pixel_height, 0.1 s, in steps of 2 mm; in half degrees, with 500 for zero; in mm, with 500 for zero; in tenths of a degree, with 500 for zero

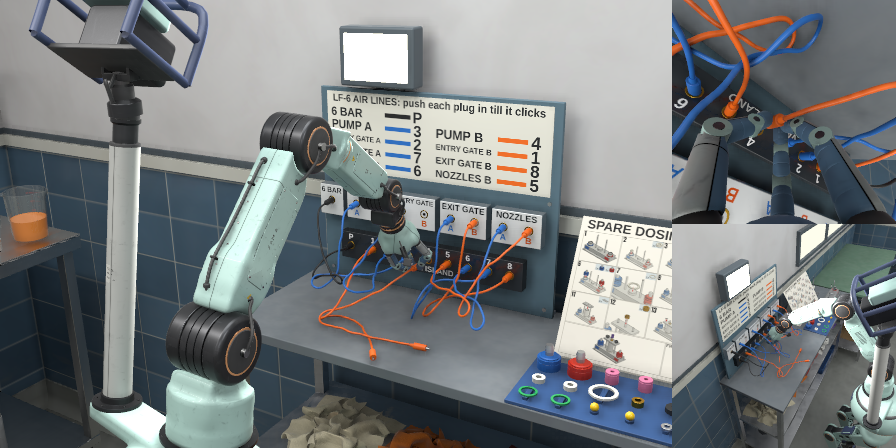R 150 706 1759, 29 84 46, -91 8 41, 5, tips 0 -22 145, 3 1 147, -6 -1 148. Base. Camera 1677, -1 32 95, 100 3 0

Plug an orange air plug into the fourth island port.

R413262483502498498541t500531481i461478455m543480453 B500500500
